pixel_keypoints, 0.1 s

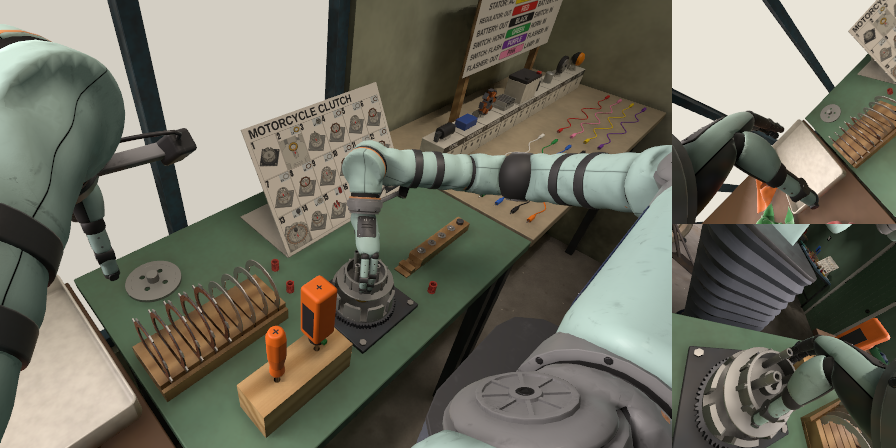R 58 89 828, -6 75 66, -2 66 -75, 76, tips 13 -7 104, 18 80 105, 4 84 105. L -236 16 409, -6 76 65, 70 50 -52, 81, tips 13 10 103, 18 -89 104, 3 -89 105. Base. Camera 709, 6 -76 -65

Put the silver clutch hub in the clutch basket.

R536504508528551500529597513t500522503i500486501m500491500 L206353501277566501235484501 B500500500
